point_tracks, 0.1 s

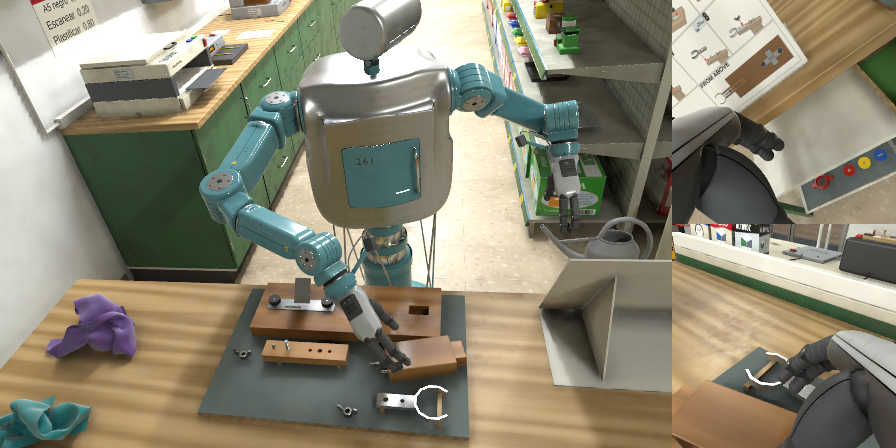R 114 222 931, 66 59 47, 6 58 -81, 75, tips 15 2 125, 24 92 125, 6 91 125. L 523 -28 1184, 12 73 68, -6 -68 73, 96, tips 15 12 123, 21 -106 124, 4 -106 125. Base. Camera 812, -13 -81 -58
0: (354.5, 309.3, 0.875)
1: (392.1, 323.1, 0.970)
2: (400.1, 362.4, 0.893)
3: (0.015, 0.002, 0.125)
4: (0.024, 0.092, 0.125)
5: (0.006, 0.091, 0.125)
10: (565.7, 171.0, 1.103)
11: (546.7, 195.8, 1.227)
12: (565.6, 228.1, 1.141)
13: (0.015, 0.012, 0.123)
14: (0.021, -0.106, 0.124)
15: (0.004, -0.106, 0.125)
base: (0.000, 0.000, 0.000)

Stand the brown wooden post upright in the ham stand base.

0: (354.2, 309.3, 0.876)
1: (392.1, 323.1, 0.970)
2: (400.0, 362.4, 0.893)
5: (0.006, 0.092, 0.125)
10: (565.6, 171.0, 1.103)
11: (546.6, 195.8, 1.227)
12: (565.5, 228.0, 1.142)
